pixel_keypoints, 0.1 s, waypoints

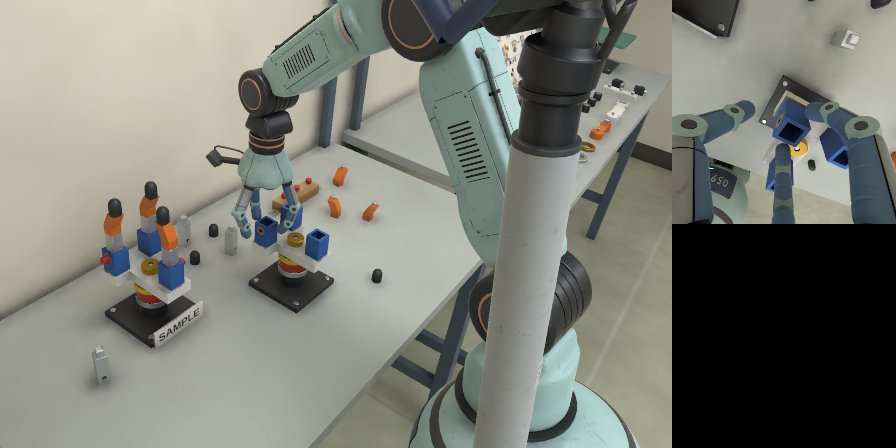R -132 -4 1140, -10 83 54, 60 -38 70, 56, tips 0 -41 146, 29 16 148, -29 16 149. Base. Camera 1609, 11 -82 -57

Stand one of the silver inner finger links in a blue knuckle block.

R419371487407474488428449489t500506500i501502498m499502498 B500501500
